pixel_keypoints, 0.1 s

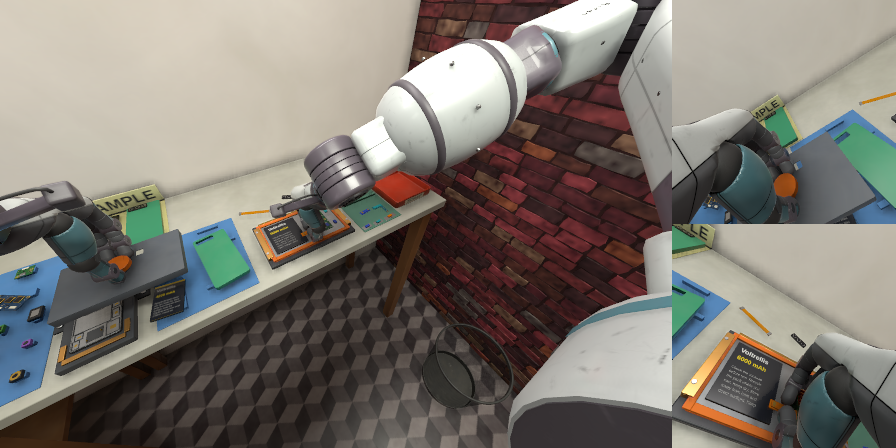R -61 17 565, 0 71 70, -41 -64 65, 0, tips 24 45 133, 28 69 135, 9 56 79. L -359 63 376, 1 69 72, 53 61 -59, 28, tips 21 -35 154, 34 -82 154, 9 -83 154. Base. Camera 426, 0 -71 -70

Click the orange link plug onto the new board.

R470447493476512494473504494t502511495i502490495m500500500 L210472498278566511278544487t501490498i499506499m500504499 B500500500
